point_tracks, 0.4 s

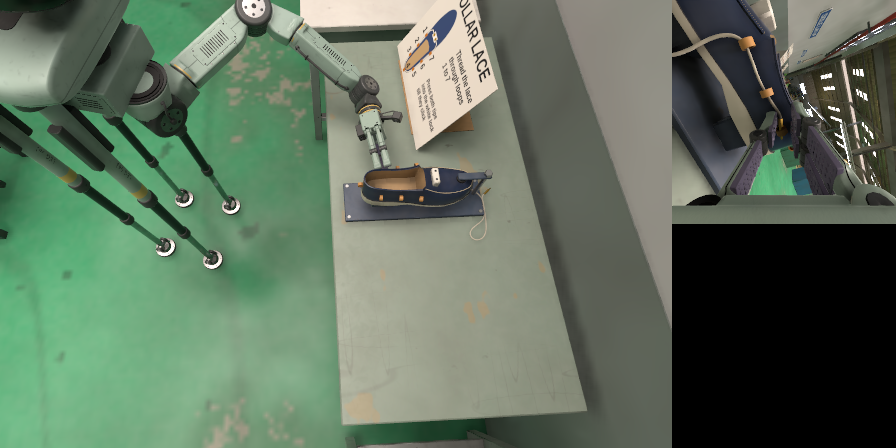R 126 -160 1026, 18 92 -35, -32 -28 -90, 18. Base. Camera 1024, 0 -36 -93
0: (372.3, 126.3, 1.068)
1: (383.3, 166.3, 1.043)
2: (380.3, 160.4, 1.009)
base: (0.000, 0.000, 0.000)

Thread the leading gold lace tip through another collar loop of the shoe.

0: (370.0, 126.8, 1.069)
1: (382.7, 166.5, 1.043)
2: (376.2, 161.2, 1.009)
